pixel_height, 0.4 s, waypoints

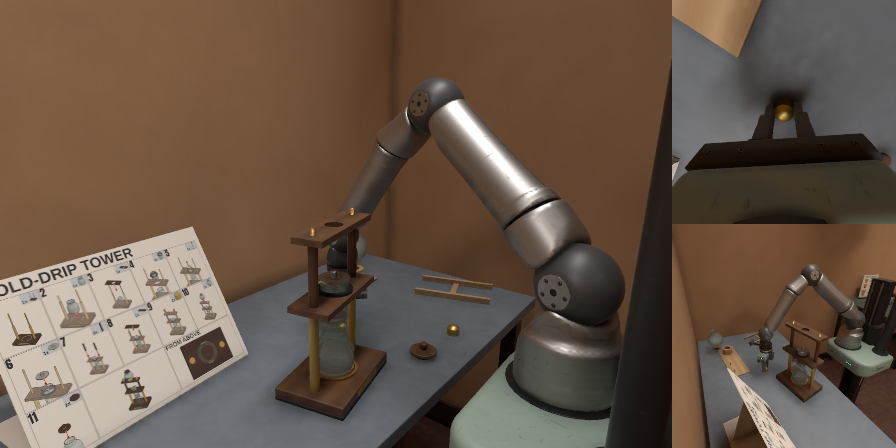R 13 535 1043, 0 100 0, 100 0 9, 27. Base. Camera 550, 0 27 96, 100 0 0

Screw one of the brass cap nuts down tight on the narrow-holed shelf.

R341308055500501500489 B500500500
